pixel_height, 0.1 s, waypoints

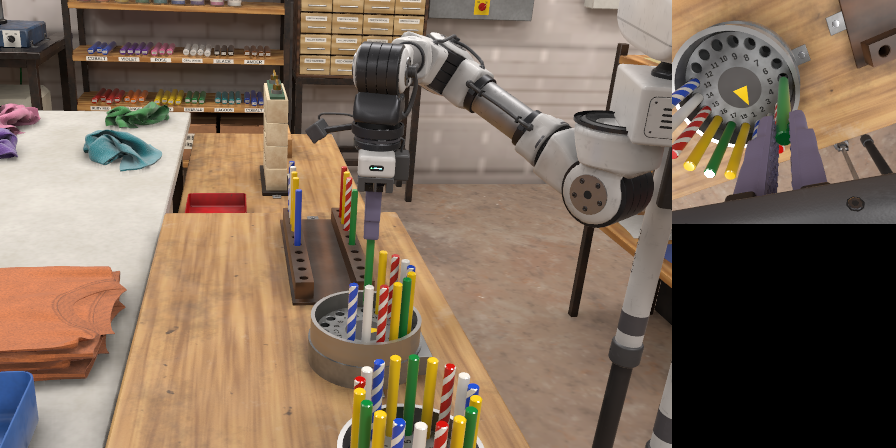R 66 379 936, 0 100 1, 4 -1 100, 10. Base. Camera 555, 2 37 93, 100 -4 0

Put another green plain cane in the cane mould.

R370233168500500500490 B500501500
